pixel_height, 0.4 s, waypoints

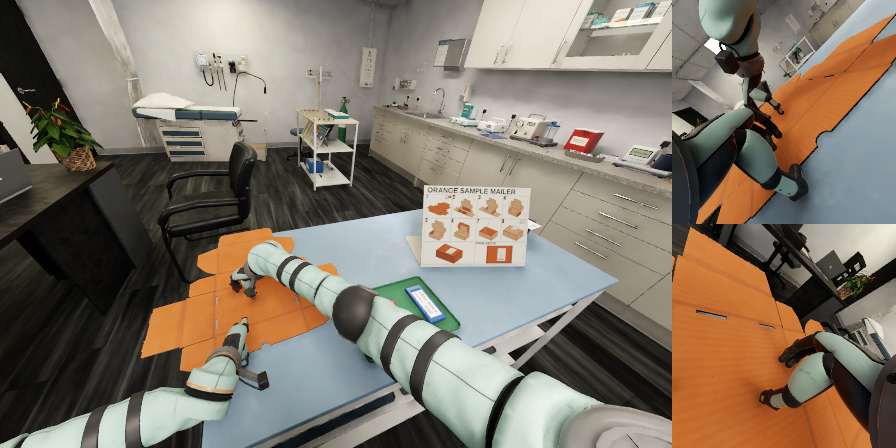R -245 572 451, 0 100 1, -91 0 40, 46, tips 14 10 105, 18 67 105, 3 70 105. L -193 578 302, -1 94 34, 22 34 -92, 29, tips 14 -10 91, 13 -66 92, 5 -36 63. Base. Head -23 26. Camera 586, 3 56 83, 100 -6 0

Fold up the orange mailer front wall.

R245294004499500500486t500513498i500492499m501496499 L246340004502499501484t499494499i500500500m500500500 E501500
